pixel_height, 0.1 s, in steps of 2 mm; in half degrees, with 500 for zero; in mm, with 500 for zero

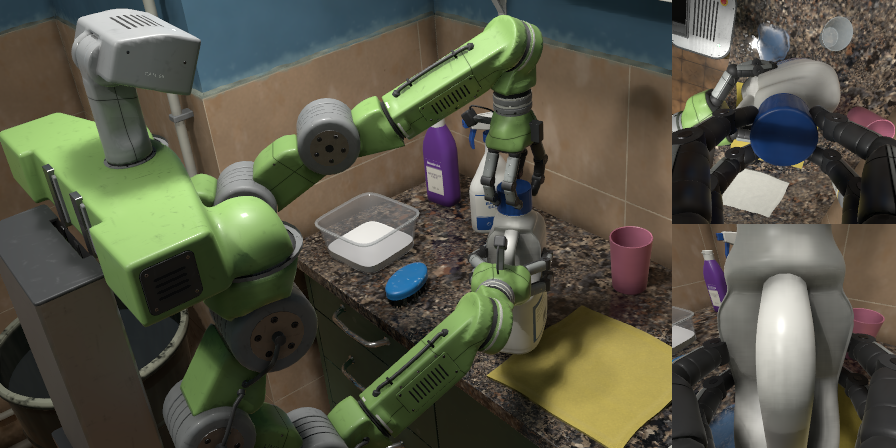R 189 827 1230, 34 21 91, 94 0 -35, 77, tips 19 -45 146, 18 48 147, -18 52 147, -18 -49 146. L 198 700 1238, -1 100 0, 64 0 77, 42, tips 20 28 145, 18 -30 145, -18 -25 145, -18 25 145. Camera 1902, -7 50 86, 99 14 0

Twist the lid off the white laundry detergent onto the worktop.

R513259539500500500485t500540490i500439477m500436479r500561479 L515191601501444499485t499465484i500552470m500546473r500454473
